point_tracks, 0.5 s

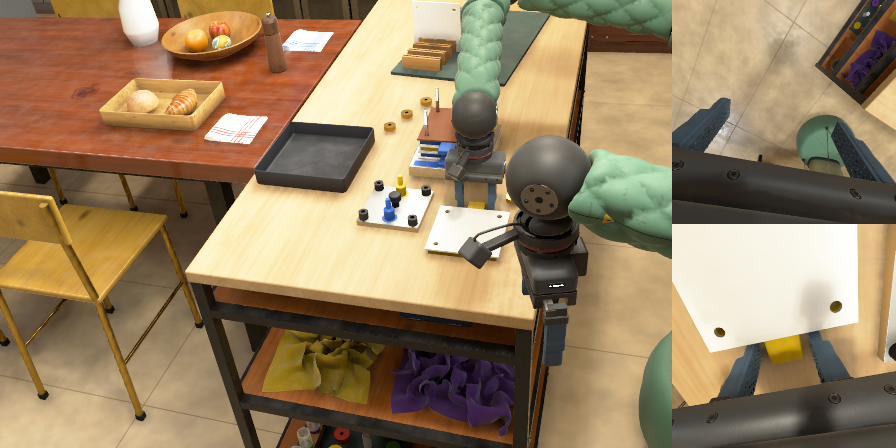R 284 -36 1508, 12 80 59, -94 -10 33, 50. L 249 115 903, 13 79 60, 0 -61 79, 110. Base. Camera 927, -13 -79 -60
0: (474.2, 154.6, 1.438)
1: (492.4, 206.7, 1.497)
2: (457.8, 203.5, 1.520)
10: (544.0, 241.7, 0.831)
11: (528.7, 282.2, 0.955)
12: (552.6, 358.3, 0.851)
base: (0.000, 0.000, 0.000)

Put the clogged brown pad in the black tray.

0: (474.2, 150.2, 1.430)
1: (492.3, 202.1, 1.491)
2: (457.5, 198.8, 1.514)
10: (543.8, 241.9, 0.831)
11: (528.6, 282.3, 0.955)
12: (552.4, 358.4, 0.852)
